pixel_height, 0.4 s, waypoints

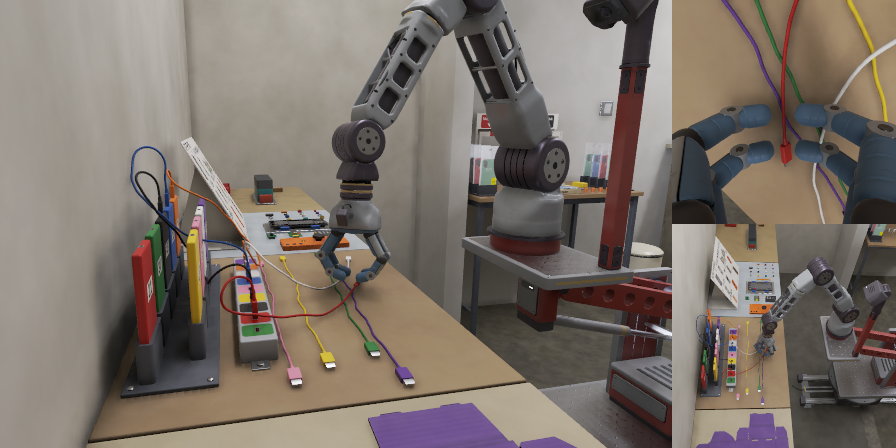R 32 284 832, -3 99 -10, -96 0 29, 18, tips 19 -17 130, 18 17 130, -18 17 131, -18 -17 131. Base. Camera 310, 0 21 98, 100 0 0

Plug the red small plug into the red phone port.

R352281022501499500499t500499500i500500500m500500500r500500500 B499500500
